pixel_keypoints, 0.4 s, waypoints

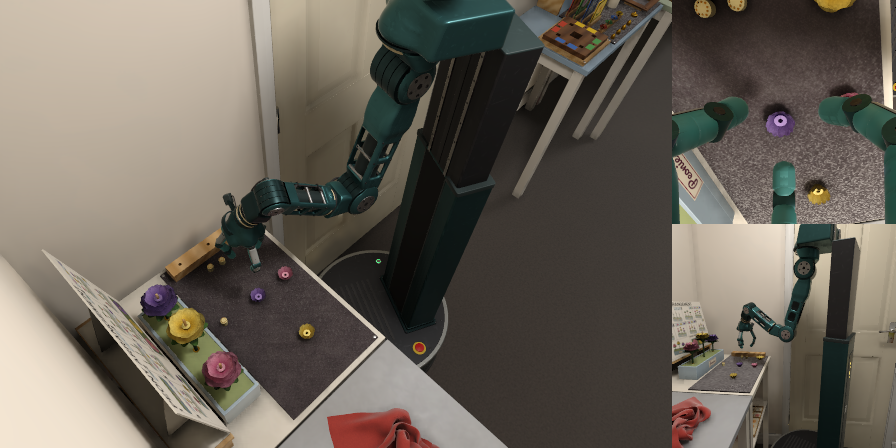R -219 76 1312, -5 59 81, 100 5 2, 58, tips 0 -38 152, 32 18 153, -33 19 152. Base. Camera 1249, 5 -58 -81

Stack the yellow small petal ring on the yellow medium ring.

R411472594402511589428514587t500500500i500500500m500500500
